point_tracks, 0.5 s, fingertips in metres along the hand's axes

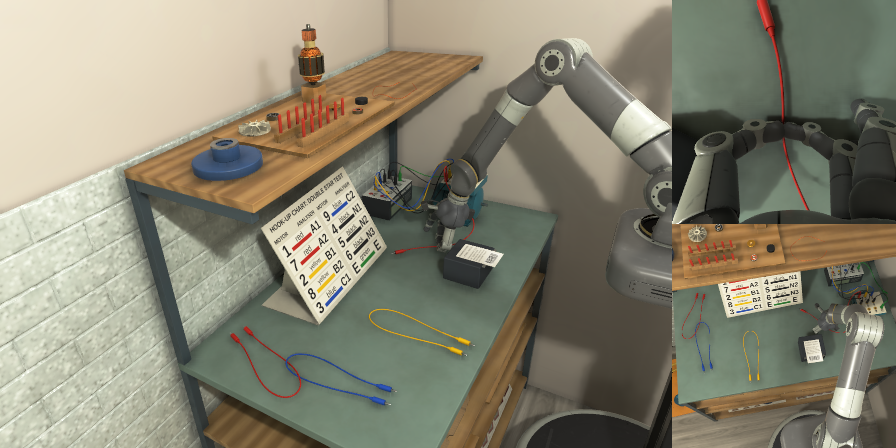R 332 69 1659, -19 80 56, 6 -56 83, 0, tips 0 -11 158, 30 96 176, 0 7 161, -30 107 170. Base. Camera 910, -6 -87 -49
0: (450.2, 214.0, 1.592)
1: (438.6, 246.3, 1.651)
2: (437.9, 242.5, 1.667)
3 thumb: (0.000, -0.011, 0.158)
4 index: (0.030, 0.096, 0.176)
5 middle: (0.000, 0.007, 0.161)
6 ring: (-0.030, 0.107, 0.170)
base: (0.000, 0.000, 0.000)

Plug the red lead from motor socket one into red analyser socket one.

0: (450.6, 214.8, 1.596)
1: (439.3, 248.2, 1.649)
2: (438.4, 243.2, 1.672)
3 thumb: (0.000, -0.023, 0.159)
4 index: (0.030, 0.117, 0.163)
5 middle: (0.000, 0.019, 0.160)
6 ring: (-0.030, 0.117, 0.163)
